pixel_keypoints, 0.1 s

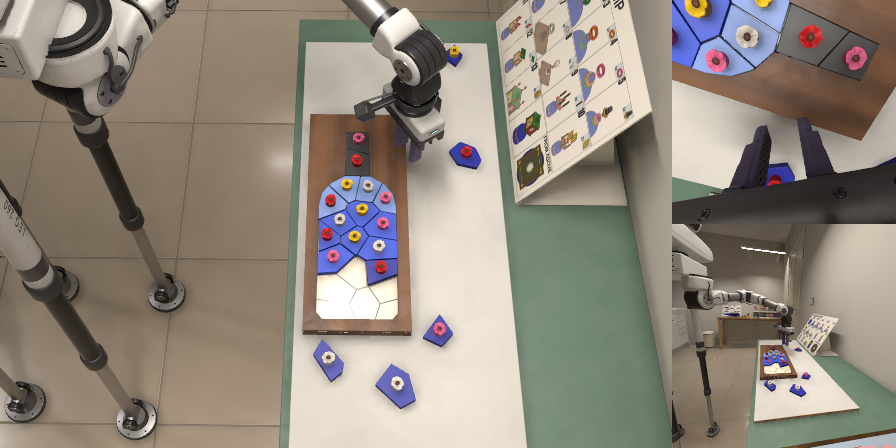R 123 -130 1431, 0 50 86, -53 -73 43, 28. Base. Camera 1246, 0 -50 -86

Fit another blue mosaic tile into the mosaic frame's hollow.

R584274521585356520571326520 B500500500
